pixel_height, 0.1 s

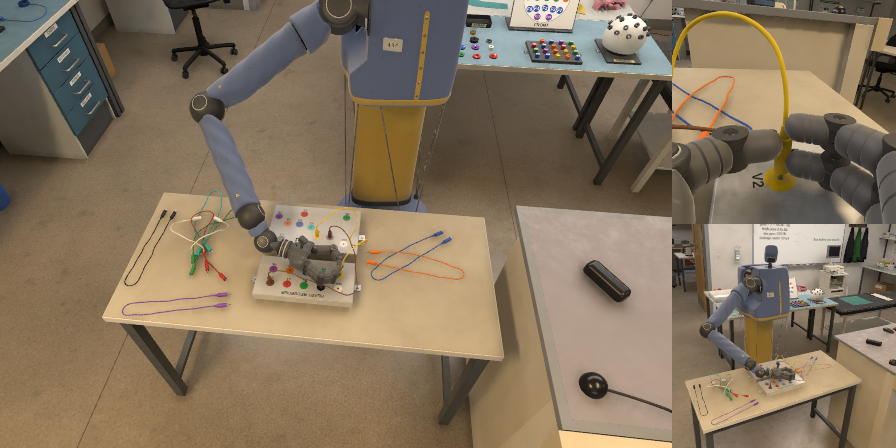R 15 1178 800, 94 14 -32, -33 -2 -95, 1, tips 0 -13 159, 15 10 160, -15 12 161. Base. Camera 1249, 0 77 64, 100 0 0

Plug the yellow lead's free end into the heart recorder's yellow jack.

R339269066500500500499t500524482i500482488m500478486 B500500500
